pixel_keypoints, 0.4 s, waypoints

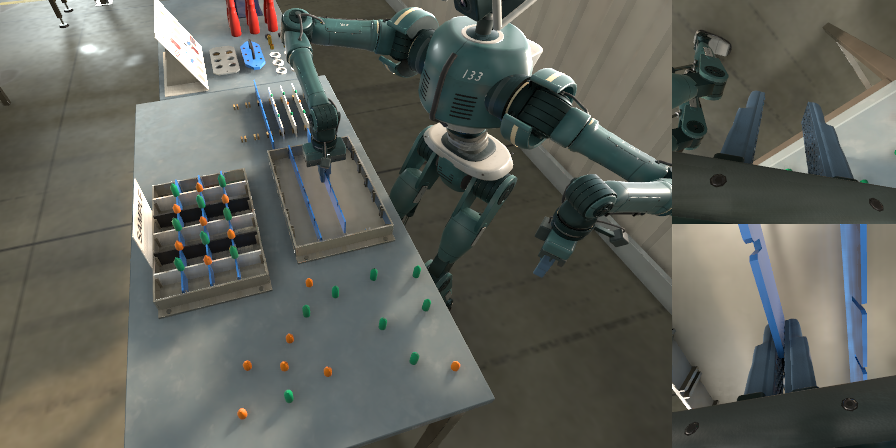R -33 -136 1188, -1 62 78, -96 22 -19, 4. L 443 86 874, -1 65 76, -58 62 -53, 32. Base. Camera 898, 0 -65 -76

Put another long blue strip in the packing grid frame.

R487386505491433504486434505 L729505500
